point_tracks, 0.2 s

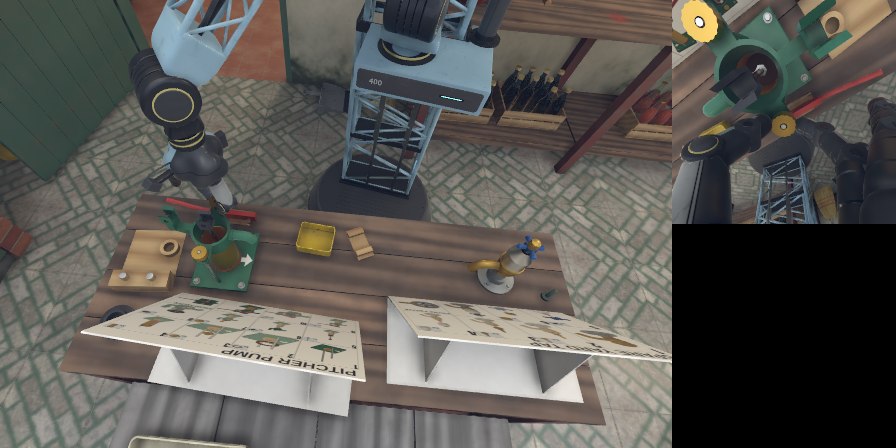R -261 -54 716, -6 51 86, -74 -60 31, 26, tips 0 -26 176, 30 102 174, 0 23 178, -30 101 174. Base. Camera 780, 5 -51 -86
0: (197.2, 160.7, 0.613)
1: (220.5, 204.2, 0.709)
2: (207.3, 192.0, 0.723)
3: (0.000, -0.026, 0.176)
4: (0.030, 0.102, 0.174)
5: (0.000, 0.023, 0.178)
6: (-0.030, 0.101, 0.174)
base: (0.000, 0.000, 0.000)

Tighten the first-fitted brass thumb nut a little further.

0: (197.0, 160.8, 0.613)
1: (220.9, 204.9, 0.709)
2: (206.7, 191.5, 0.724)
3: (0.000, -0.029, 0.175)
5: (0.000, 0.026, 0.177)
6: (-0.030, 0.102, 0.172)
